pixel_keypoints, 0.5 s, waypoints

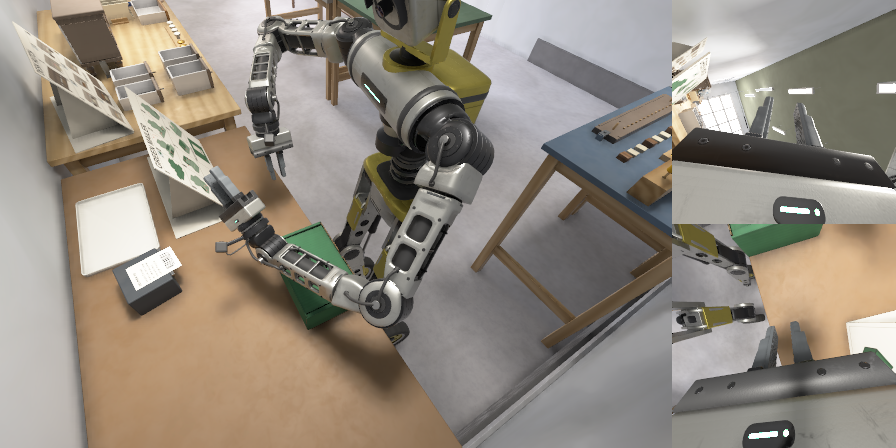R -168 -145 941, 11 80 59, -88 35 -31, 20. L -267 -104 709, -59 -79 -17, 61 -29 -73, 30. Base. Camera 806, 3 -62 -79

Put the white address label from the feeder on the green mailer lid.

R432364500 L396533528349492571356506576 B500500500
